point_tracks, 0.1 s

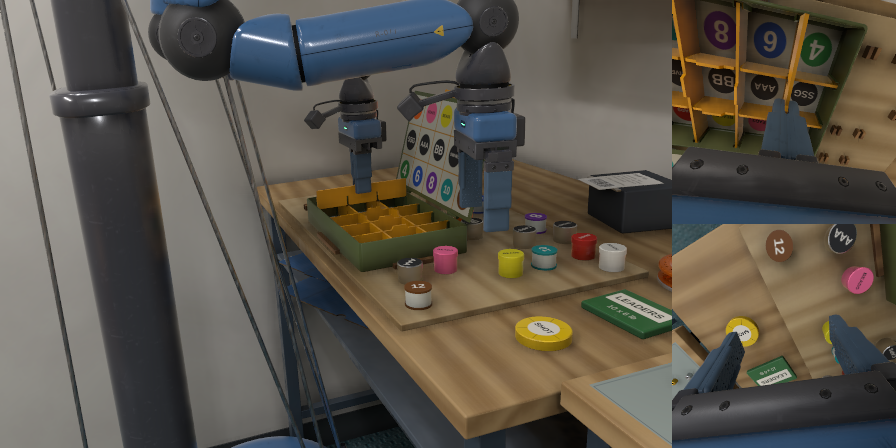R 183 -19 800, 6 95 30, -9 -30 95, 94. L 47 -70 1165, 6 95 31, -31 -27 91, 2. Base. Camera 376, -6 -95 -31
0: (482.9, 111.1, 0.763)
1: (496.7, 221.2, 0.746)
2: (468.9, 195.9, 0.854)
10: (357.7, 118.6, 1.128)
11: (358.9, 183.2, 1.175)
12: (363.2, 185.9, 1.155)
base: (0.000, 0.000, 0.000)

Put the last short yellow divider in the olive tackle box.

0: (482.9, 111.0, 0.763)
1: (496.7, 221.1, 0.745)
2: (468.9, 195.7, 0.854)
10: (358.1, 125.5, 1.132)
11: (359.5, 189.8, 1.178)
12: (363.3, 192.3, 1.160)
